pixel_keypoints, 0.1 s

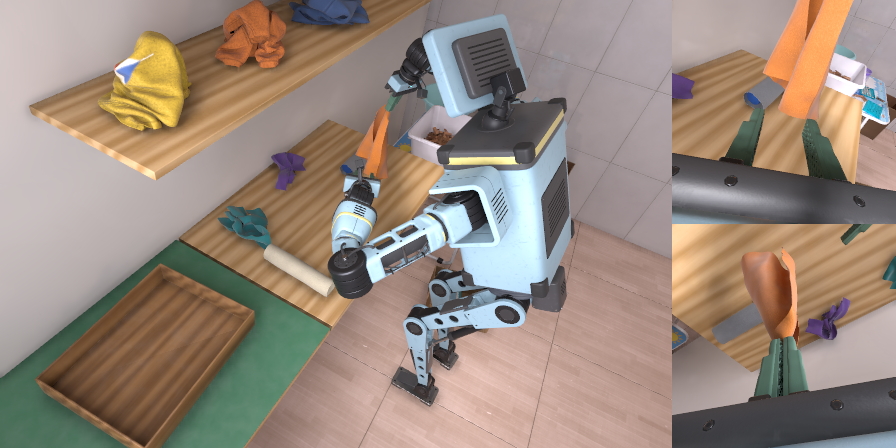R 177 -384 1513, -36 55 76, -72 35 -60, 2. L 93 -163 1545, 11 -44 89, 98 18 -4, 41. Base. Camera 1149, 10 -71 -69

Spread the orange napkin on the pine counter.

R570281500554323498551325502 L524446500
